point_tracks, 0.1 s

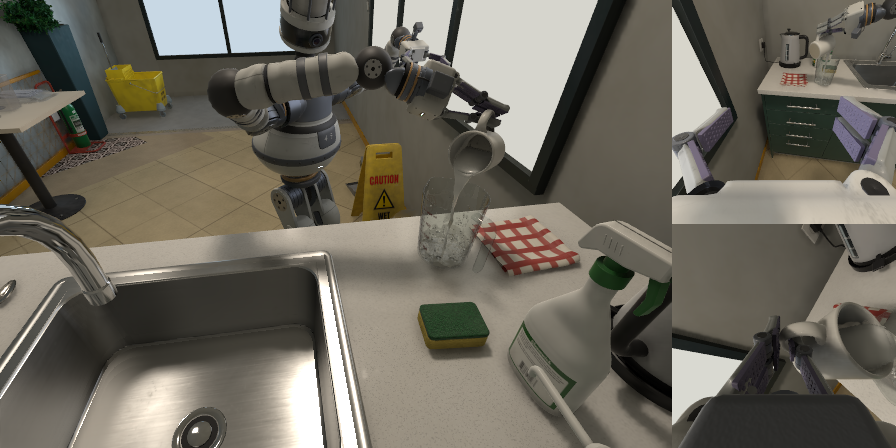R 280 -196 593, 94 32 9, -33 94 6, 10. L 293 -487 1028, 28 75 -60, -96 18 -22, 120. Camera 1376, -1 -80 -60
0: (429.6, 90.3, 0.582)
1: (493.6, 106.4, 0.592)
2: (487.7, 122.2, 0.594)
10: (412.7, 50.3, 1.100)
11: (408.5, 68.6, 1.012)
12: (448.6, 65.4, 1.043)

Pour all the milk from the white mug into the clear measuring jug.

0: (426.6, 93.1, 0.576)
1: (491.6, 108.3, 0.585)
2: (487.7, 119.4, 0.587)
10: (412.6, 50.3, 1.100)
11: (408.4, 68.6, 1.012)
12: (448.5, 65.4, 1.043)
